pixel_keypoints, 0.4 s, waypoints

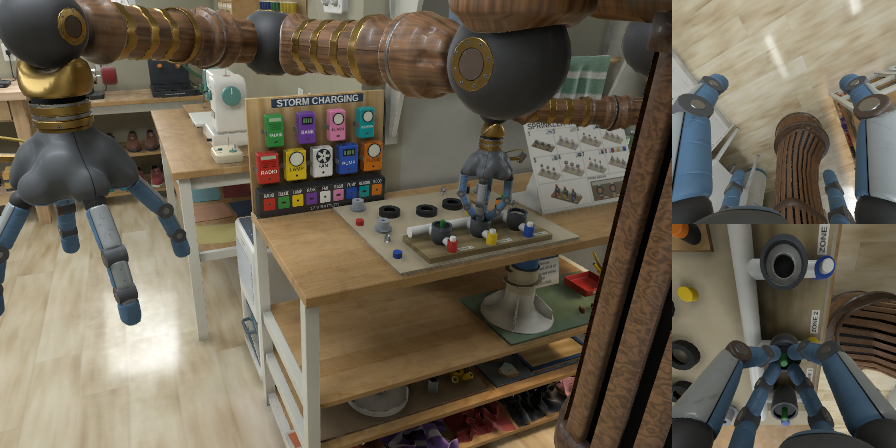R 398 -32 1402, -1 91 41, -40 38 -84, 21, tips 0 -20 178, 21 -1 178, 0 21 179, -20 0 179. L -294 59 629, 0 91 41, -65 -31 69, 195, tips 0 110 179, 110 0 179, 0 -110 179, -110 0 179. Camera 639, 0 -91 -41

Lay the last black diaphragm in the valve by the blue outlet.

R650410499646469497643475502t500500500i497501500m500498499r503500499 L242432501
